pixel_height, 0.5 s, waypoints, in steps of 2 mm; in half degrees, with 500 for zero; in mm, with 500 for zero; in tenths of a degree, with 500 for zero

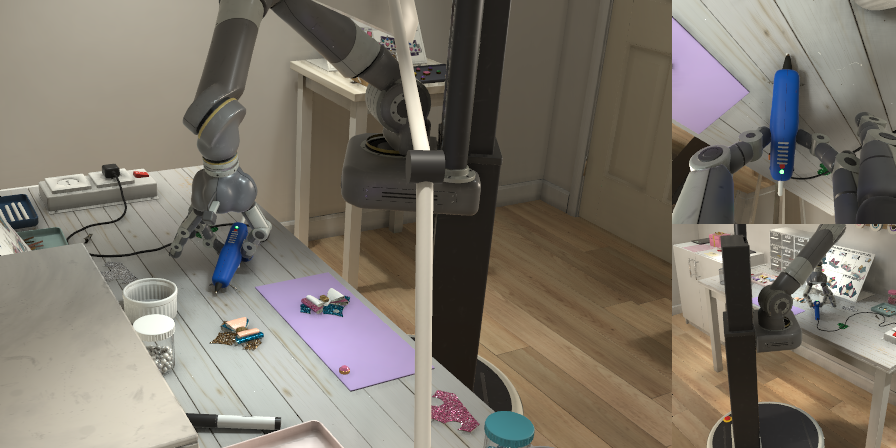R -163 668 1434, 7 96 27, -97 1 22, 29, tips 0 -28 175, 30 100 174, 0 24 178, -30 94 176. Base. Camera 1478, 2 39 92, 100 -4 0

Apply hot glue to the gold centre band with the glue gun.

R232245405500500500511t500493500i500506497m500507500r500507496
